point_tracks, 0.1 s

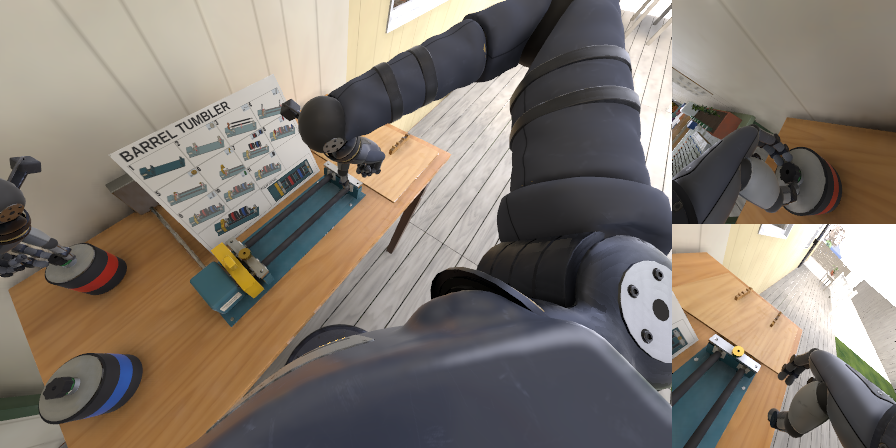R 43 -109 526, 0 53 85, 67 -63 39, 42, tips 15 18 124, 23 75 125, 6 75 125, -10 40 66, -22 39 60. L -601 71 476, 0 52 85, 98 -15 10, 30, tips 15 -21 124, 24 -65 125, 6 -67 125, -10 -40 66, -22 -39 60. Base. Camera 1407, 0 -52 -85
0: (357.6, 131.8, 0.424)
1: (344.6, 183.8, 0.514)
2: (361.5, 169.4, 0.538)
3: (0.015, 0.018, 0.124)
4: (0.023, 0.075, 0.125)
5: (0.006, 0.075, 0.125)
6: (-0.010, 0.040, 0.066)
7: (-0.022, 0.039, 0.060)
10: (-25.3, 228.0, 0.373)
11: (64.9, 254.5, 0.478)
12: (38.8, 258.4, 0.473)
13: (0.015, -0.021, 0.124)
14: (0.024, -0.065, 0.125)
15: (0.006, -0.067, 0.125)
16: (-0.010, -0.040, 0.066)
17: (-0.022, -0.039, 0.060)
base: (0.000, 0.000, 0.000)

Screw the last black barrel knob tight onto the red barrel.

3: (0.015, 0.019, 0.124)
4: (0.023, 0.076, 0.126)
6: (-0.010, 0.040, 0.065)
7: (-0.021, 0.039, 0.059)
10: (-24.1, 229.1, 0.375)
11: (64.8, 255.5, 0.479)
12: (40.5, 259.0, 0.475)
14: (0.024, -0.061, 0.125)
15: (0.006, -0.063, 0.125)
16: (-0.010, -0.041, 0.066)
17: (-0.021, -0.039, 0.060)
base: (0.000, 0.000, 0.001)
